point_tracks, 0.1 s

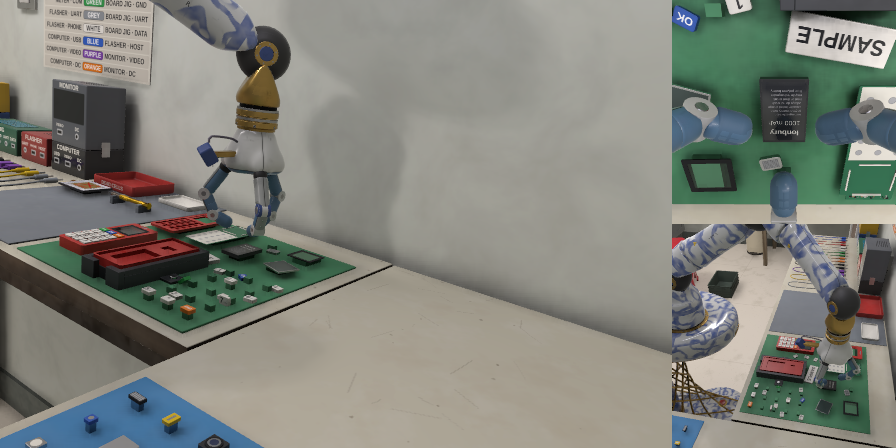R -133 9 819, -13 96 24, -44 -27 86, 43, tips 0 -29 132, 25 14 132, -25 14 132. Base. Camera 1122, 13 -96 -24
0: (253.1, 148.3, 0.790)
1: (251.5, 235.0, 0.792)
2: (239.0, 223.0, 0.845)
3: (0.000, -0.029, 0.132)
4: (0.025, 0.014, 0.132)
5: (-0.025, 0.014, 0.132)
base: (0.000, 0.000, 0.000)

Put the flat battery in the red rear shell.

0: (252.3, 162.3, 0.796)
1: (251.3, 248.4, 0.797)
2: (238.8, 235.7, 0.851)
3: (0.000, -0.030, 0.133)
4: (0.026, 0.015, 0.133)
5: (-0.026, 0.015, 0.133)
